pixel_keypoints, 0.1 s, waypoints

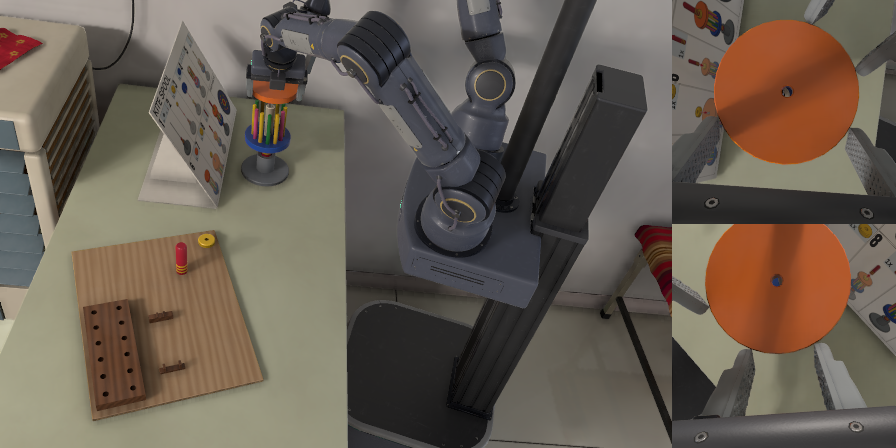R -102 -352 1568, -36 85 37, -79 -49 37, 47. L -138 -296 1500, -16 38 91, 99 6 14, 99. Base. Camera 1100, 14 -71 -69

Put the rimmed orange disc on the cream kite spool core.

R470210506462291506442275504 L440262509462312508412305510 B500500500
